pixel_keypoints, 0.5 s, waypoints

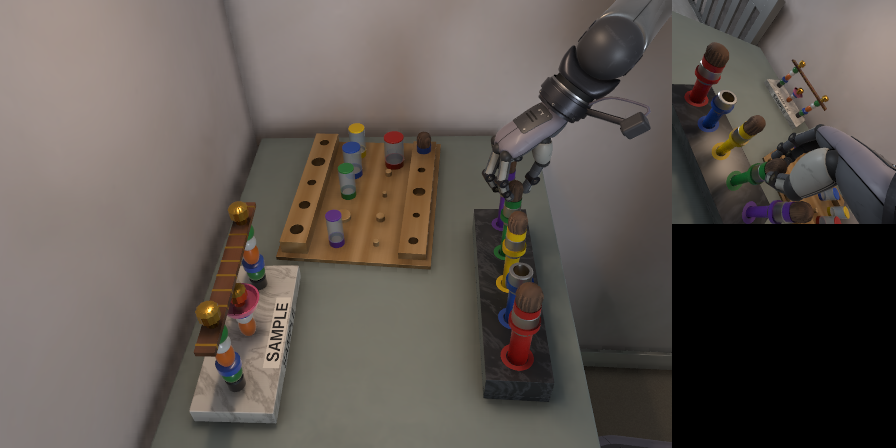R 239 -47 774, 10 73 67, -98 19 -6, 13, tips 12 26 104, 21 51 105, 4 52 104, -8 36 47. Base. Camera 687, -10 -72 -68

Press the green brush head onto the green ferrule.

R688331501694441502659452501t500491500i500510500m500509500r500499503 B500500500
